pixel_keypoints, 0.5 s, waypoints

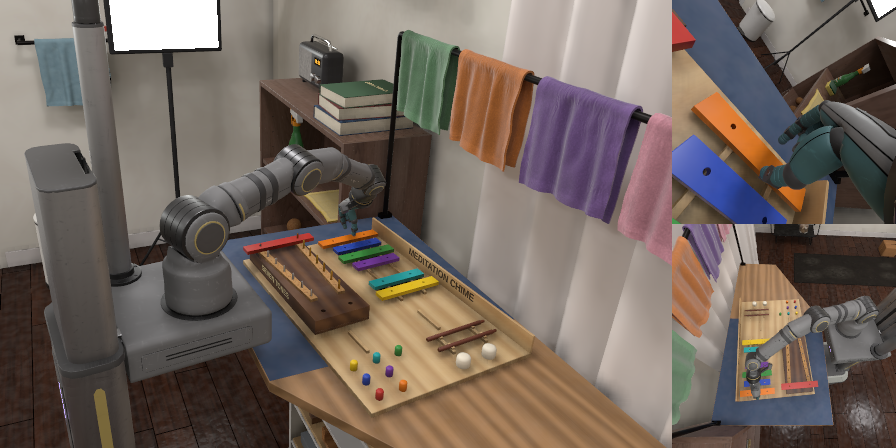R 37 13 1751, 6 87 49, -49 -40 77, 20, tips 13 16 105, 13 62 106, 5 36 62. Base. Camera 838, 4 -90 -44

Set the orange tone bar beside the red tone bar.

R509461506515521508508514504t500500500i500500500m500500500 B500500500
